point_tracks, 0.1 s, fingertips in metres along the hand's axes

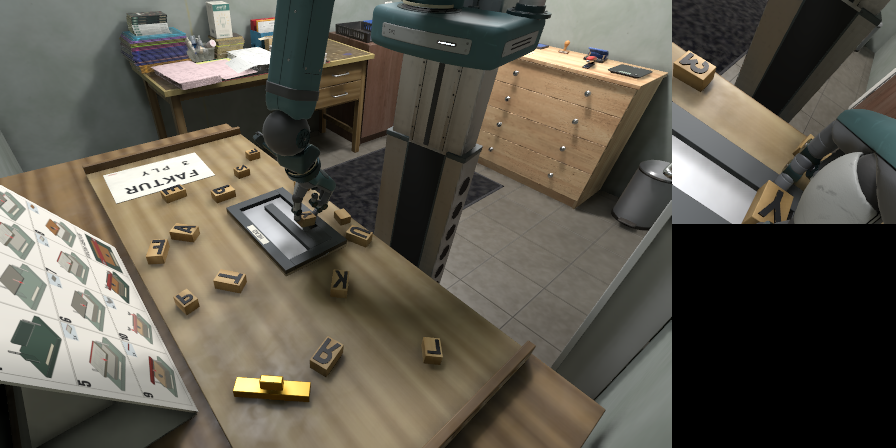R -62 -22 804, -29 75 59, 77 -18 61, 18, tips 14 24 125, 16 68 125, 6 45 64. Camera 534, 4 -79 -62
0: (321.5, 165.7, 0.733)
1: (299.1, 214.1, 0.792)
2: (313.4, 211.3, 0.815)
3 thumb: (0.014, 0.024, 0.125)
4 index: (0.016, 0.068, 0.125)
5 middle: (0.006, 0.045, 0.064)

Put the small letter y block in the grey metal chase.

0: (320.6, 166.1, 0.731)
1: (302.2, 213.7, 0.797)
2: (310.7, 211.8, 0.811)
3 thumb: (0.015, 0.032, 0.123)
4 index: (0.016, 0.061, 0.124)
